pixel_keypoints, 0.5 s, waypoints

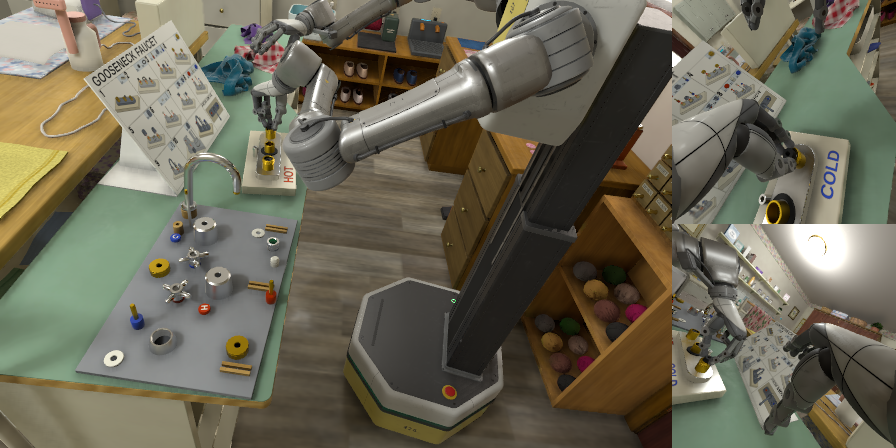R -186 -481 1197, -50 86 13, -44 -12 -89, 104, tips 9 -10 133, 25 112 135, 6 113 135, -11 113 131. L -181 -279 1127, -13 74 66, 75 50 -43, 12, tips 16 -33 134, 26 -63 136, 7 -61 135, -11 -45 62. Base. Camera 1479, 12 -75 -66

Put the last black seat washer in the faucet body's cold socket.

R456198500t500500500i500500500m500500500r500500500 L435285500439352498429344501t500502500i500499500m500499500r500500500 B500500500
